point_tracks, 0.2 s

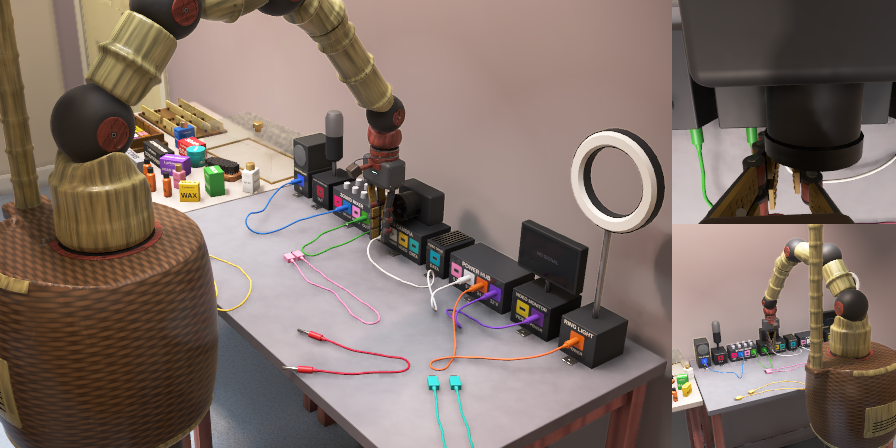R 103 18 1937, -1 91 42, 58 35 -73, 11. Base. Camera 1697, 0 -90 -43
0: (382.5, 181.5, 1.887)
1: (376.7, 228.6, 1.949)
2: (385.3, 233.5, 1.926)
base: (0.000, 0.000, 0.000)

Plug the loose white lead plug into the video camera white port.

0: (386.1, 179.4, 1.891)
1: (382.7, 227.1, 1.950)
2: (388.2, 230.2, 1.936)
